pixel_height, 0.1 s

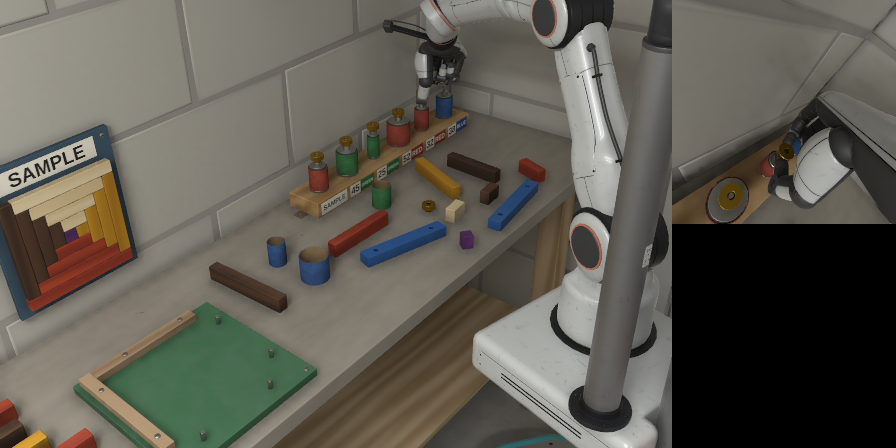R 166 722 1662, -14 99 3, 21 0 98, 10, tips 25 44 154, 25 86 155, 9 64 89, -15 61 79, -31 60 72. Base. Camera 832, -3 54 84, 100 5 0

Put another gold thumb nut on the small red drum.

R422102102500500500490t501507498i501493497m500500500r500500500l501500500
